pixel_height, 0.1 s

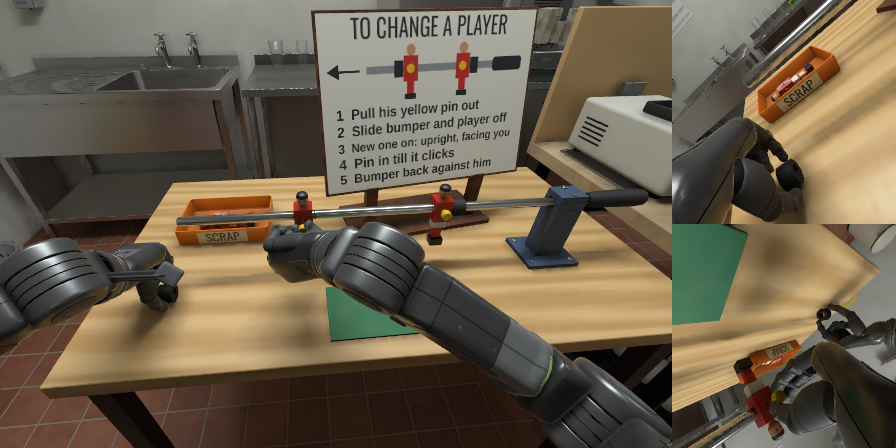R -54 311 409, -10 9 99, -81 57 -14, 6, tips 15 35 124, 24 56 126, 6 55 125, -10 43 56, -22 42 51. L -289 413 379, -2 98 20, 9 20 -97, 22, tips 15 -21 124, 16 -72 125, 7 -43 74, -10 -40 66, -22 -40 59. Camera 437, 0 59 81, 100 0 0

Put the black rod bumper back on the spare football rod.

R302230126500500500494t503522492i496483492m500493497r500500500l500500500 L165290023501500500495t500496500i500504500m500500500r500500500l500500500
